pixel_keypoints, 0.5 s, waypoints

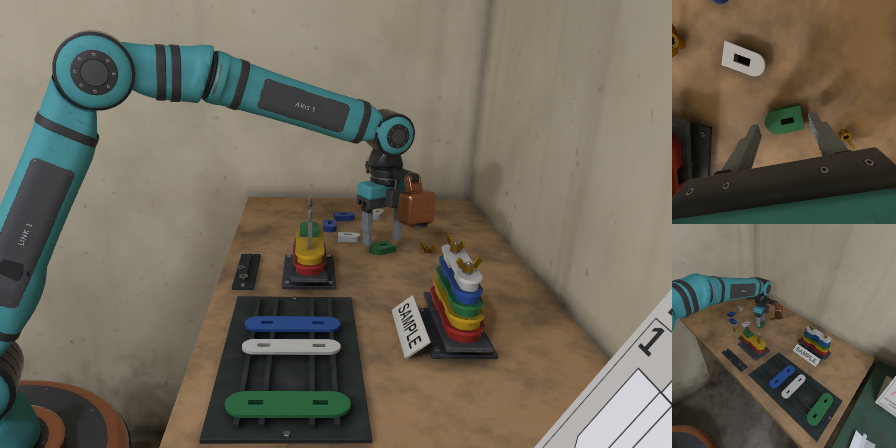R 99 26 1243, -3 94 33, 85 -14 50, 67. Camera 465, 3 -94 -33

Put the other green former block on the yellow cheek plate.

R548449505
